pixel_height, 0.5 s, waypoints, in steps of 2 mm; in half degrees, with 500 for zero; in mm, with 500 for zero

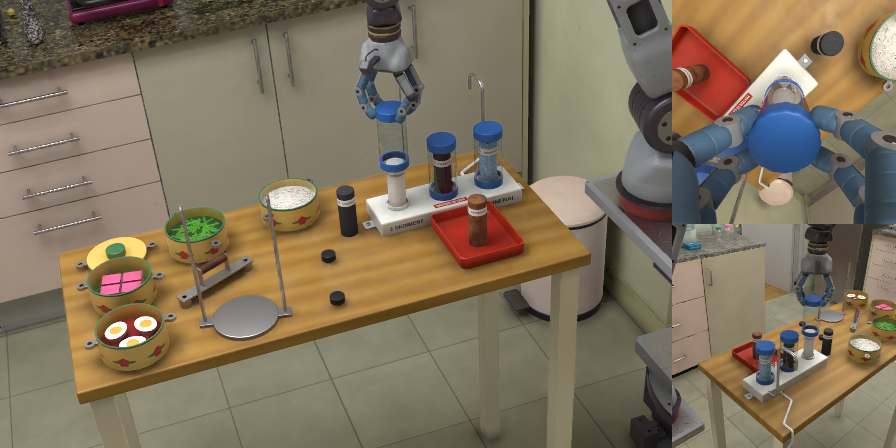R 15 907 1703, 0 100 0, -89 0 46, 39, tips 19 -27 145, 18 28 146, -18 27 146, -18 -27 146. Camera 2006, -5 56 83, 100 10 0

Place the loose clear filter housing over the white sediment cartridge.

R392141514500500500485t499524491i500464485m500465485r500536485
